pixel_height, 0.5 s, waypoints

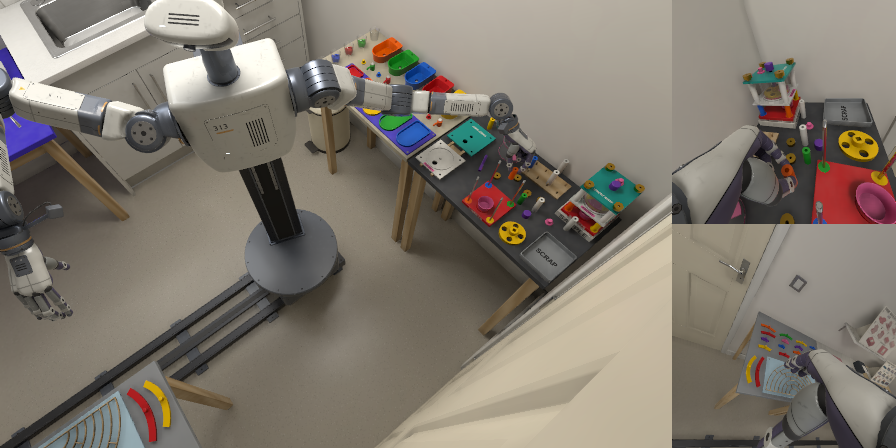R -673 872 312, 0 100 0, 30 0 -95, 96, tips 15 -12 123, 21 106 124, 4 106 125, -13 107 122, -28 104 102. L 532 1168 809, -9 92 -39, -95 3 30, 4, tips 15 -33 124, 16 -60 126, 6 -44 68, -10 -40 60, -21 -40 54. Base. Camera 1276, -5 88 47, 100 6 0

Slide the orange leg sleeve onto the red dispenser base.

R064288405 L512154213500506501496t501488496i502511496m500500497r500499497l500499498 B500500500
